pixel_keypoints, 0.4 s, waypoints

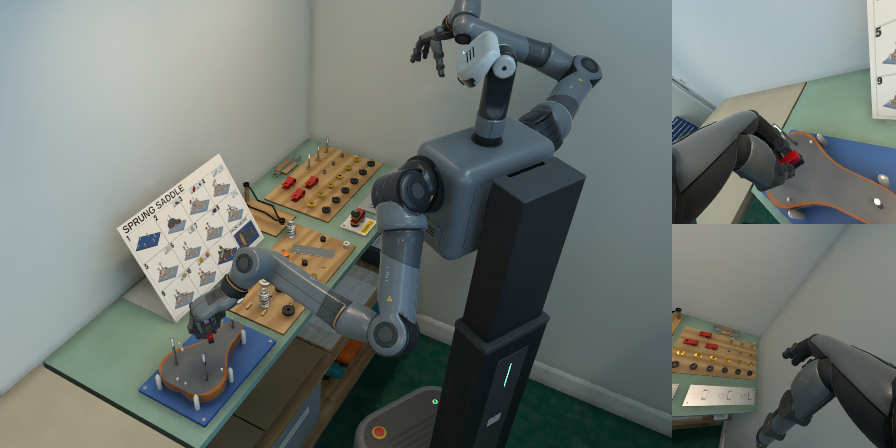R 273 -468 1892, -3 79 62, -54 -54 65, 96, tips 17 -13 122, 29 106 123, 6 107 125, -18 107 121. L -303 249 1519, -8 79 60, 92 -17 36, 7, tips 16 -35 123, 24 -58 125, 6 -58 124, -14 -43 56. Base. Camera 1287, 3 -79 -62

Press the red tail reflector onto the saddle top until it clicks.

R596203500 L350622471356676472349683470t505467484i498520491m500515491r500500500
